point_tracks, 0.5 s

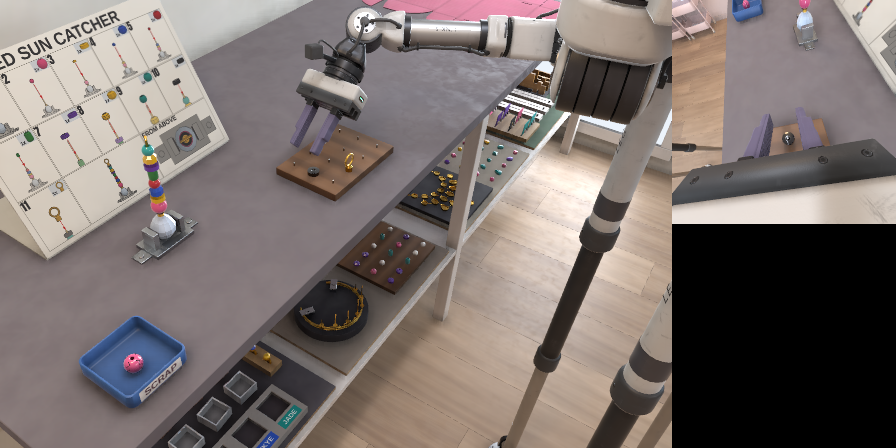R -51 -140 1101, -45 89 -3, -81 -39 44, 33. Camera 696, 3 -76 -65
0: (337.2, 81.5, 1.106)
1: (318.0, 147.7, 1.090)
2: (293.9, 137.3, 1.113)

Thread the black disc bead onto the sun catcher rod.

0: (343.5, 92.4, 1.127)
1: (325.1, 157.6, 1.112)
2: (301.3, 147.3, 1.135)
